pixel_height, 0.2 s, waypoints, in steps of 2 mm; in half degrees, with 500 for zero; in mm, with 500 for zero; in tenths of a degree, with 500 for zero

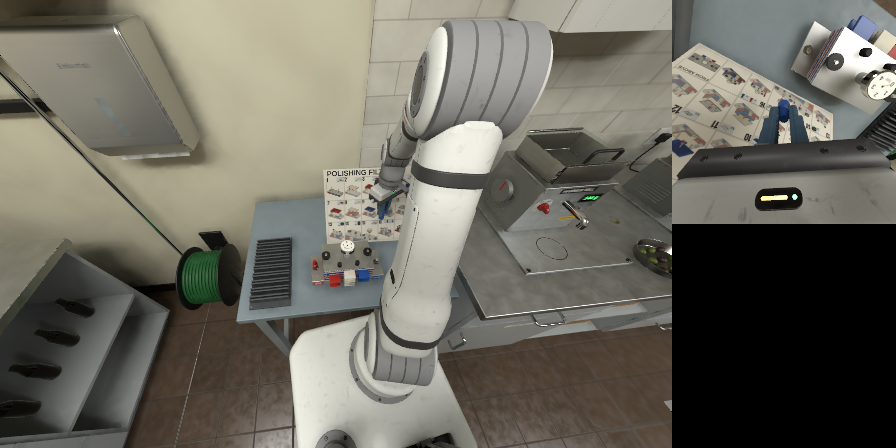R 158 557 517, 0 100 0, -79 0 -61, 13. Base. Camera 1620, 0 77 64, 100 0 0

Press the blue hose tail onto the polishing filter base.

R378248482500412500487 B501500500
